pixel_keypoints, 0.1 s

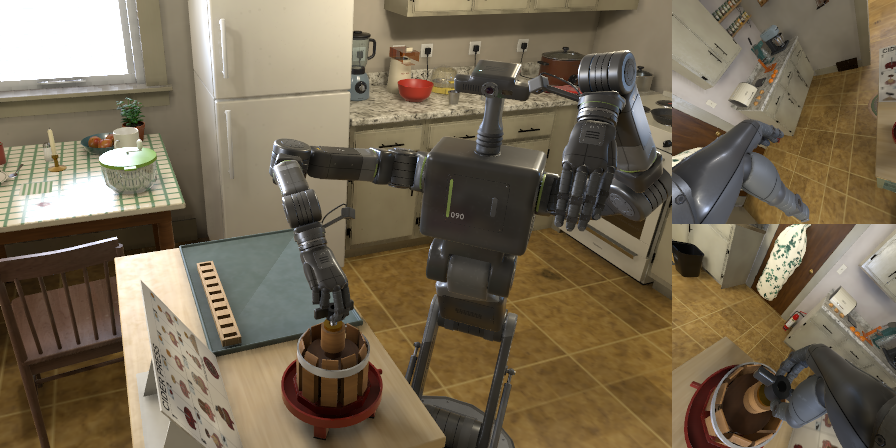R -7 180 1232, 0 89 45, 48 40 -78, 29, tips 14 23 124, 24 68 125, 6 66 125, -10 43 56, -22 42 50. L 377 -30 965, -3 89 46, 40 -42 82, 96, tips 15 12 123, 21 -106 124, 4 -106 125, -13 -107 122, -28 -104 102. Base. Camera 999, 3 -89 -46

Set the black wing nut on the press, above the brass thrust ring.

R496553500489616503502638497t501495500i500506500m500509500r500499502l500498502 L744367500731452500725493500
